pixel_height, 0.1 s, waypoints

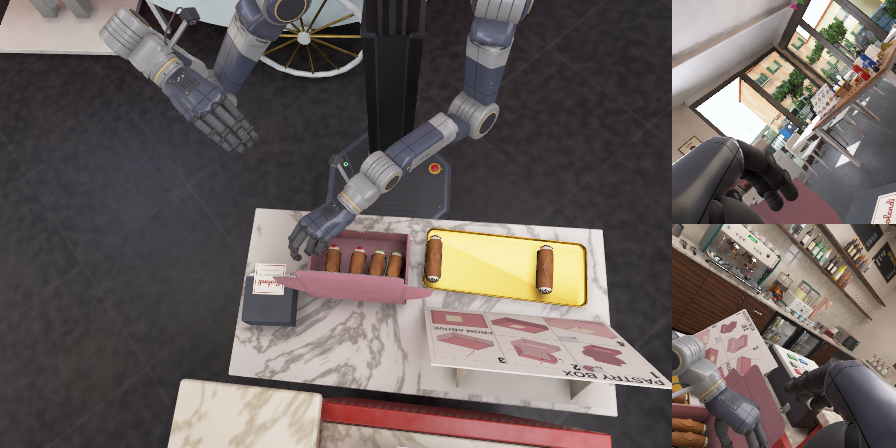R -265 765 466, 32 91 -27, 69 -42 -59, 96, tips 15 -12 123, 21 106 124, 4 106 125, -13 107 122, -28 104 102. L -163 992 290, -41 75 -52, 67 63 38, 30, tips 15 -24 124, 24 -69 125, 6 -70 125, -10 -40 66, -22 -39 60. Base. Camera 1195, -9 94 33, 100 10 0

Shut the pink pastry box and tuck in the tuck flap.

R234128431500500500500t500500500i500500500r500500500 L307248231508486510499t500500500i500500500m500500500r500500500l501500500 B500500500
